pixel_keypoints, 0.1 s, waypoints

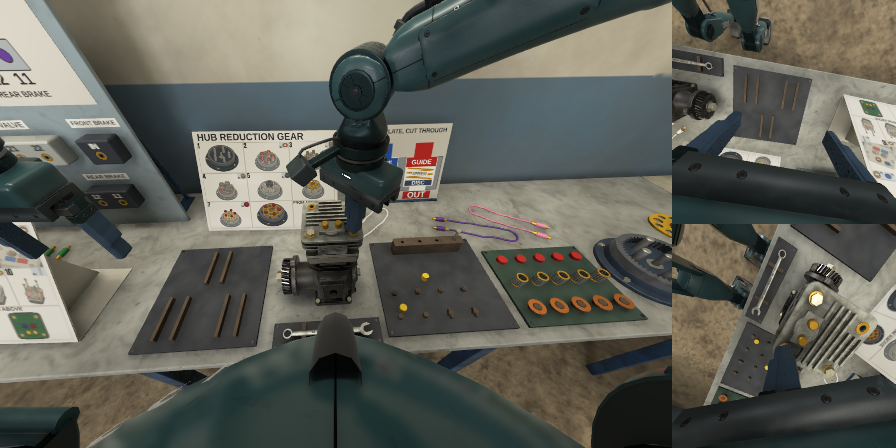R 31 0 380, 0 70 71, -71 -50 49, 0. L -357 33 307, 0 70 72, -100 0 0, 110. Base. Head 0 46. Camera 1323, 0 -70 -72

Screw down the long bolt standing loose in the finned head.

R522402505522502504513493503 L146422507195535502289534505 B500500500 E499499
